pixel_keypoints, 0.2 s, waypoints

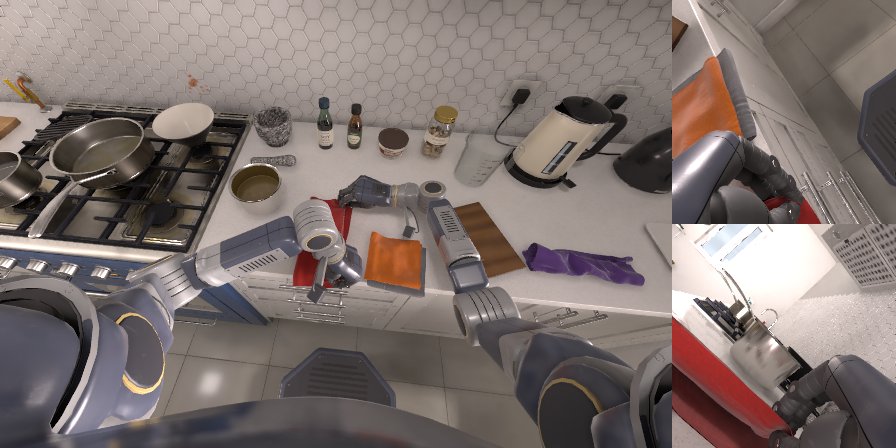R 24 -59 737, -64 19 74, -74 -39 -54, 0, tips 15 45 122, 24 53 125, 7 54 125, -10 43 56, -22 42 51. L -8 137 618, -37 45 81, -93 -24 -29, 0, tips 18 -49 121, 24 -56 126, 6 -50 123, -10 -43 56, -22 -42 51. Base. Head 6 57. Camera 1050, 0 -54 -84

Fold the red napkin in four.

R538451500t501499500i500501500m499500499r500498507l501498505 L517559499492581500500583500t497505502i499503499m501496501r500501504l501501503 B500500500
